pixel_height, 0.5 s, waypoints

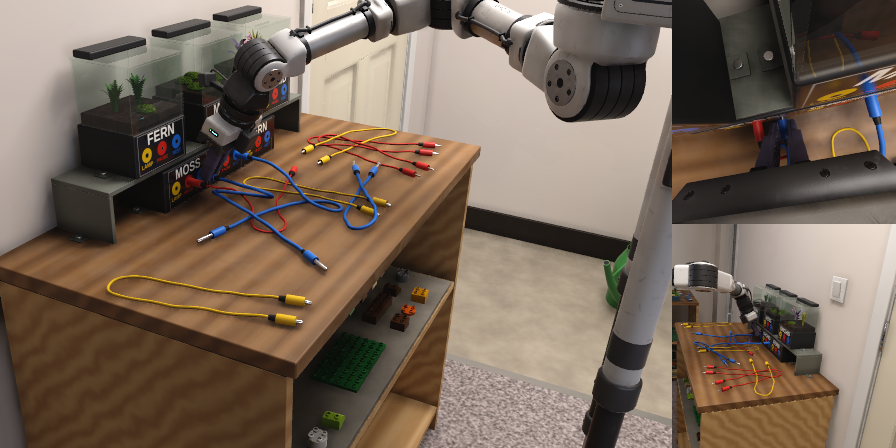R -196 477 1164, -41 89 20, 42 -1 91, 11. Camera 525, 2 44 90, 100 -5 0

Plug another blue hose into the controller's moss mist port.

R208169048501500503489
